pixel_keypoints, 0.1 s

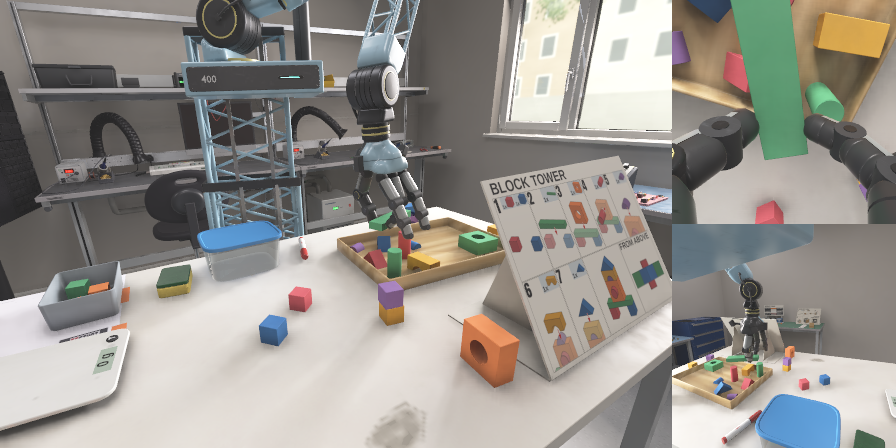R 105 -15 767, 11 93 34, 64 20 -74, 31, tips 0 -30 175, 30 96 176, 0 24 177, -30 98 175. Camera 376, -4 -95 -32

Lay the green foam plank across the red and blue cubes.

R525418441523497439536501453t500506498i500500500m500491497r500500500
